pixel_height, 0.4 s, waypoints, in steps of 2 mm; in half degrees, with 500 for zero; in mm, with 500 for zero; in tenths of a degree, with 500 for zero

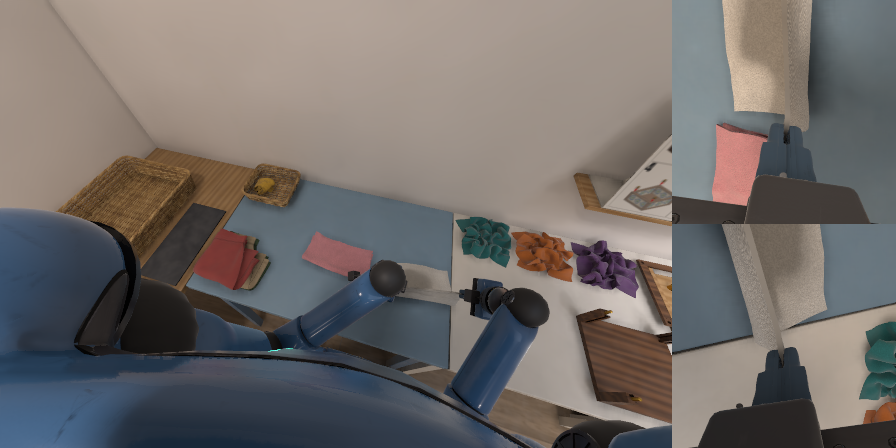R 377 698 220, 1 92 40, 19 -39 90, 2. L 157 698 254, 21 93 29, -32 34 -88, 3. Base. Camera 1610, 0 83 56, 100 0 0

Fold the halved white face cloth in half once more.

R464297452500500500498 L387288450500500500502 B500500500
